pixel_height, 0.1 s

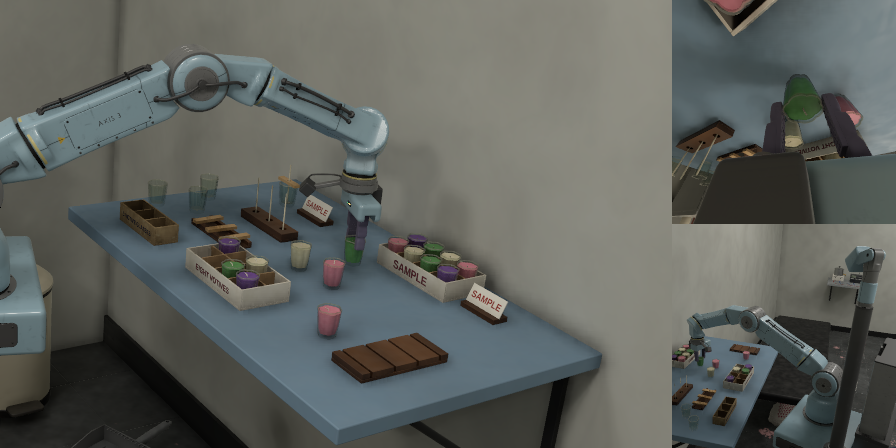R 111 735 1916, 0 100 0, 30 0 -95, 38. Base. Camera 806, 4 35 94, 99 -11 0

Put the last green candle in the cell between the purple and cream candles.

R351213109500501500462 B500500500
